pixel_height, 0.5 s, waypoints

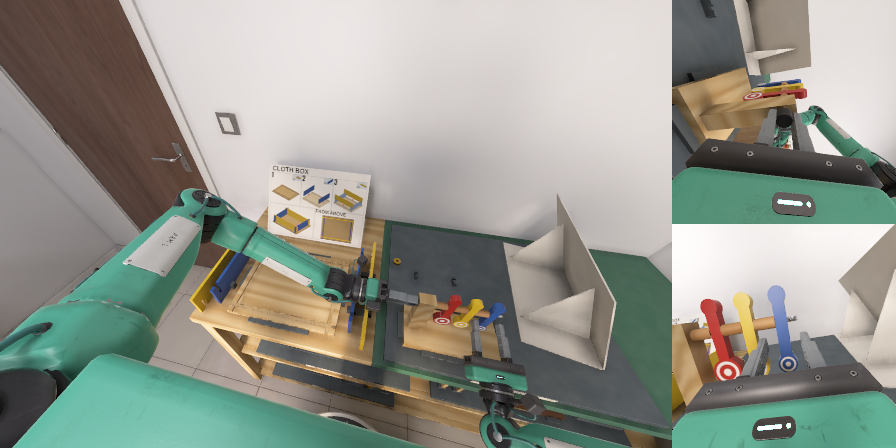R 384 582 235, 19 -26 95, 98 1 -20, 47. L 196 548 290, 98 3 -22, -4 -95 -31, 22. Base. Camera 720, 0 68 73, 100 0 0

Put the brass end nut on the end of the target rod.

R495322218515510509500 L410299174500500499478 B500500500
